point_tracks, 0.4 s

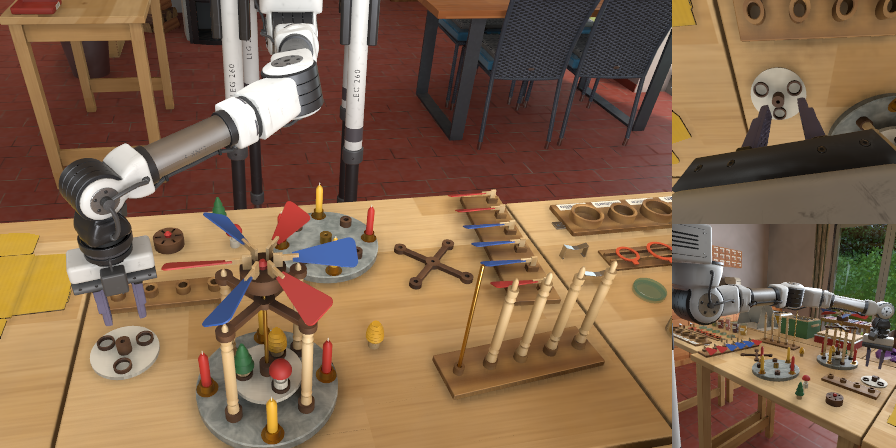R -321 134 843, -5 80 60, 92 -19 33, 38. Base. Camera 703, 5 -80 -59
0: (108.1, 250.5, 0.771)
1: (103.4, 315.9, 0.833)
2: (143.3, 306.6, 0.852)
base: (0.000, 0.000, 0.000)

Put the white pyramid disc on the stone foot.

0: (101.6, 264.4, 0.771)
1: (97.0, 329.3, 0.832)
2: (137.1, 319.8, 0.852)
